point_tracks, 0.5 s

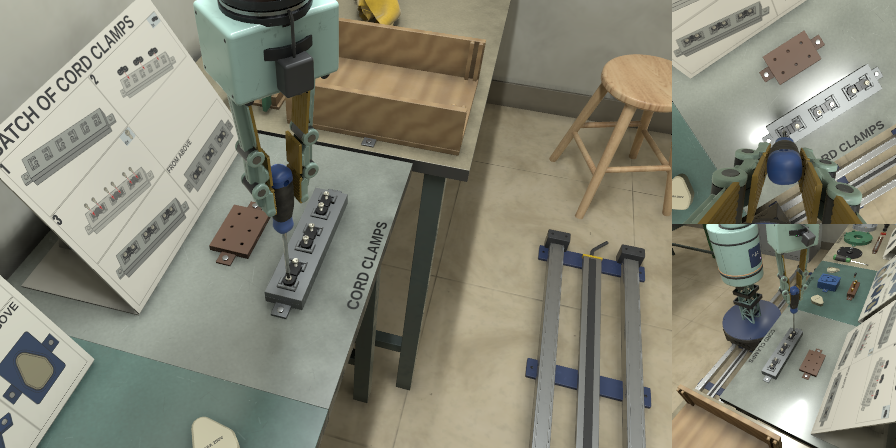R -67 -45 768, 0 70 72, 84 -39 38, 32. Camera 726, 0 -70 -71
0: (273.4, 104.9, 0.681)
1: (261.5, 194.4, 0.758)
2: (298.6, 178.7, 0.777)

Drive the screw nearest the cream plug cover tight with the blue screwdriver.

0: (271.0, 108.5, 0.685)
1: (270.3, 187.9, 0.773)
2: (285.8, 190.7, 0.770)
